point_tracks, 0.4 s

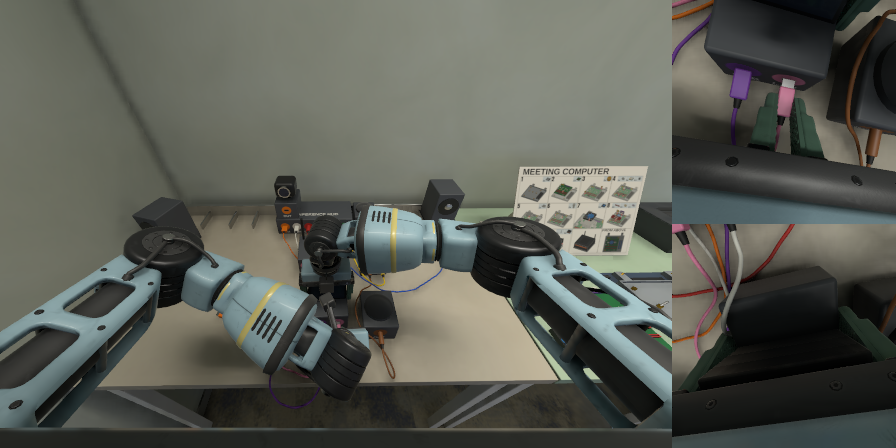R -23 187 589, 0 76 65, 100 -4 4, 102. L 5 260 534, -2 26 96, 100 -5 3, 14. Base. Head 0 40. Camera 590, 0 -76 -64
0: (325.1, 264.6, 0.511)
1: (303.1, 295.2, 0.586)
2: (349.4, 292.8, 0.591)
10: (338.6, 345.4, 0.418)
11: (344.1, 331.7, 0.534)
12: (329.9, 332.6, 0.533)
base: (0.000, 0.000, 0.000)
head: (0.001, 0.701)

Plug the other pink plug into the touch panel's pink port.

0: (324.0, 268.8, 0.509)
1: (309.7, 299.5, 0.583)
2: (341.0, 297.8, 0.586)
10: (337.7, 336.6, 0.432)
11: (339.9, 324.0, 0.549)
12: (331.8, 324.6, 0.548)
